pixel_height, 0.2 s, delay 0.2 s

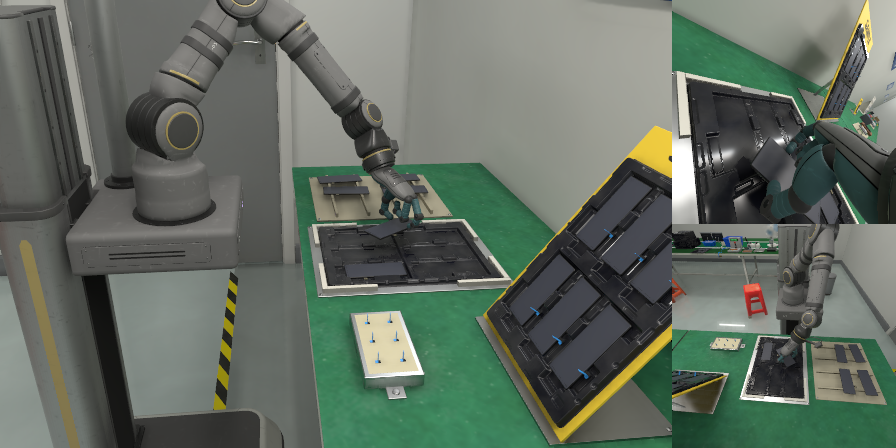R 129 459 996, 0 100 1, 61 0 -79, 27, tips 13 13 91, 14 66 92, 6 38 53. Base. Camera 497, 0 42 91, 100 -1 0

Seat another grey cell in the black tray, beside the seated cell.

R381242023498562501485t500509498i501490497m500500500 B500500500
